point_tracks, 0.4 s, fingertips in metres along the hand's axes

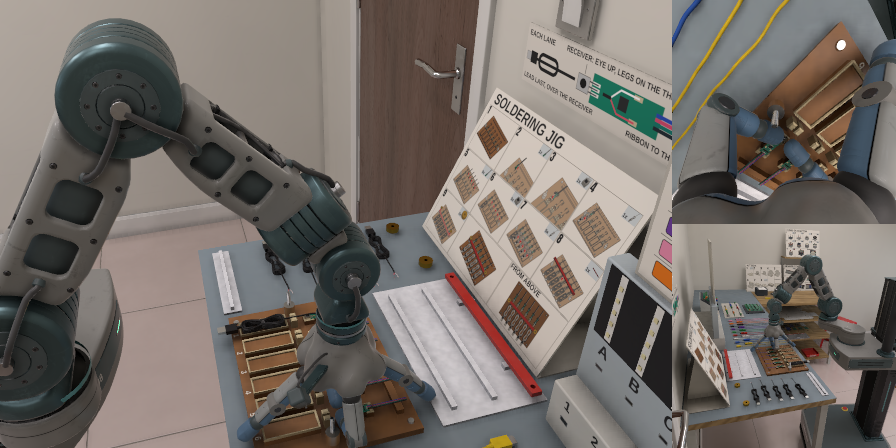R 5 260 807, -1 85 53, -27 -51 81, 8, tips 0 -14 128, 124 0 138, 0 13 128, -124 0 138. Base. Camera 1459, -2 -85 -53
0: (339.9, 352.2, 0.743)
1: (341.9, 426.9, 0.796)
2: (336.1, 410.7, 0.818)
3 thumb: (0.000, -0.014, 0.128)
4 index: (0.124, 0.000, 0.138)
5 middle: (0.000, 0.013, 0.128)
6 ring: (-0.124, 0.000, 0.138)
base: (0.000, 0.000, 0.000)

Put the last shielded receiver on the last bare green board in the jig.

0: (347.2, 355.3, 0.740)
1: (348.8, 430.2, 0.792)
2: (342.7, 413.8, 0.815)
4 index: (0.123, 0.000, 0.138)
5 middle: (0.000, 0.014, 0.128)
